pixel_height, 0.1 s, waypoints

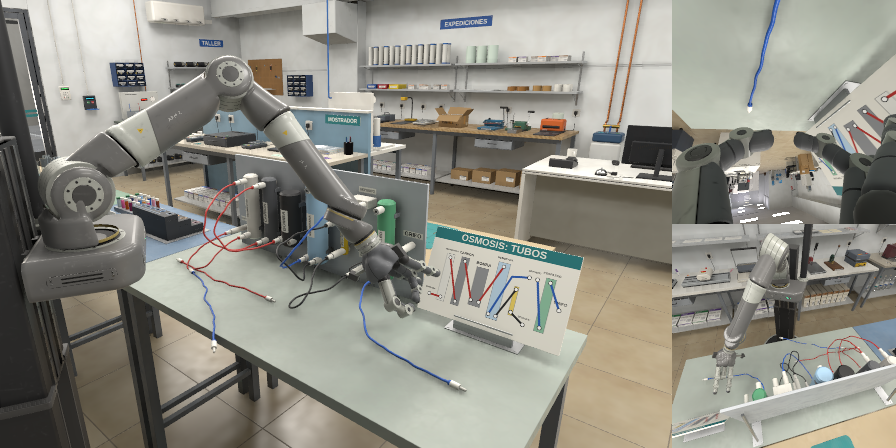R 182 531 978, 59 79 -18, 44 -12 89, 23, tips 0 -25 157, 30 125 157, 0 22 160, -30 122 159. Base. Camera 670, 0 31 95, 100 1 0

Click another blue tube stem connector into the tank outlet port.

R421311132501504506501t500499500i500499500m500501500r500503497 B500500500
